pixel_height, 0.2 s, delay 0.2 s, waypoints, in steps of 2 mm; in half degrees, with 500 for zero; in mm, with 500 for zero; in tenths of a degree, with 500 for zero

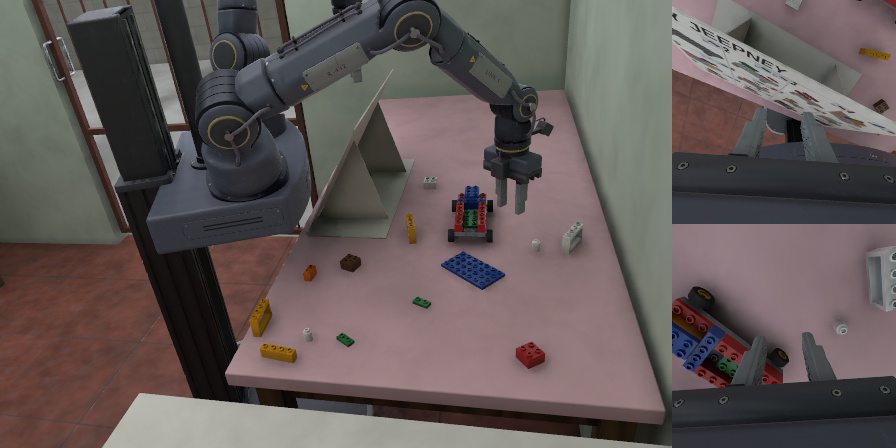R 288 602 1035, 0 100 0, 56 0 -83, 37. L -2 360 1297, 0 100 0, 10 0 -100, 36. Base. Camera 1417, -7 50 86, 99 14 0

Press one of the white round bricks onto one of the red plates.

R536227395500551500500 L355074528 B500500500
